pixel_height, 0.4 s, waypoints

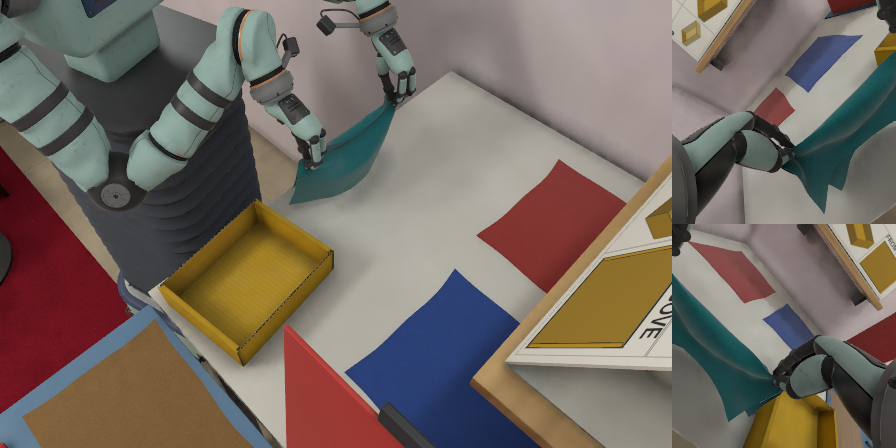R -51 626 578, 0 100 0, 70 0 -71, 0, tips 12 38 102, 17 47 104, 3 47 104. L 91 625 718, 0 100 0, -70 0 71, 0, tips 15 -41 102, 18 -49 105, 3 -41 102. Base. Camera 780, -1 81 58, 100 1 0

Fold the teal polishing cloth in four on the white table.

R299150157500500500500t506531479i499477487m501491495 L383090158500500500500t504471480i498528485m501505497
